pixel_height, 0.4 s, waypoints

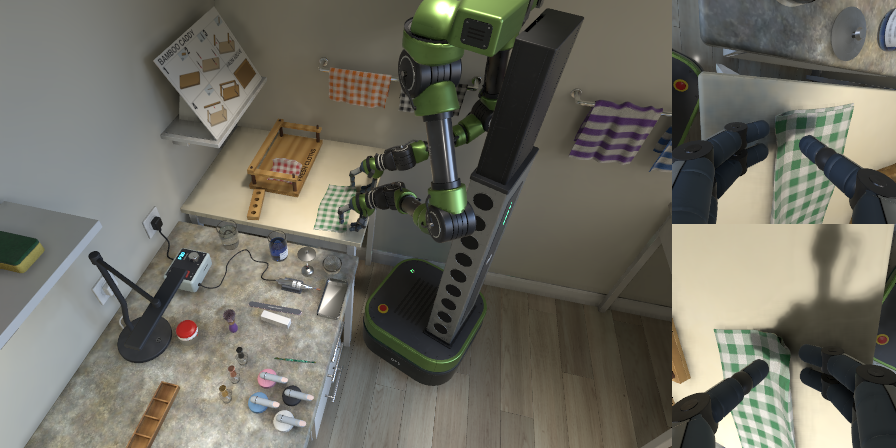R 92 1181 1311, -42 90 10, 88 43 -19, 26, tips 0 -22 145, 12 21 146, -12 21 146. L 46 1182 1112, -42 90 10, -88 -44 19, 26, tips 0 22 146, 12 -21 147, -12 -21 147. Base. Camera 1219, 0 73 68, 100 0 0

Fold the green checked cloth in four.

R357178074494500476504t500498500i500502500m500502500 L346215075494500475504t500502500i500498500m500498500 B500500500
